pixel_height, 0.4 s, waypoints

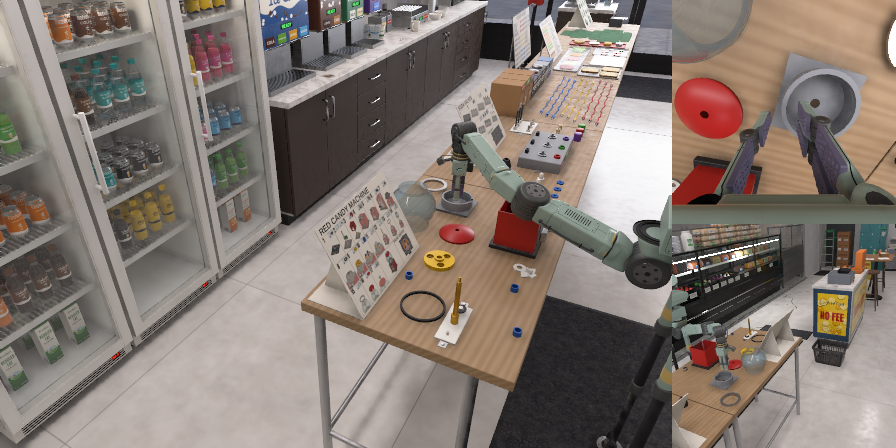R 428 906 1647, 0 100 0, 29 0 96, 34. Base. Camera 998, -2 53 85, 100 3 0

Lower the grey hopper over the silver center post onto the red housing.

R455205034501500500500 B500500500
